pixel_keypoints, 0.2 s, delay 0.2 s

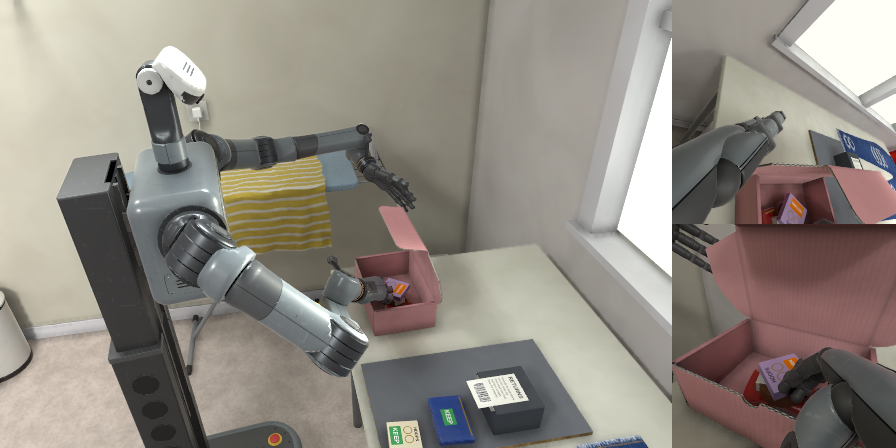R 90 203 1470, -10 43 89, 96 -20 21, 70, tips 17 3 124, 27 89 125, 6 90 125, -16 90 121. L 147 -86 1594, -12 72 -69, -92 -34 -19, 28, tips 59 -103 74, 33 -143 97, 6 -153 101, -22 -144 97. Base. Camera 1034, -5 -85 -53

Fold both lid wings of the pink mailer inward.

R539570465517599468548587467t500500500i500500500m500500500r500500500 L548420500540454501552461499t500499500i500499500m500500500r500500500 B500500500
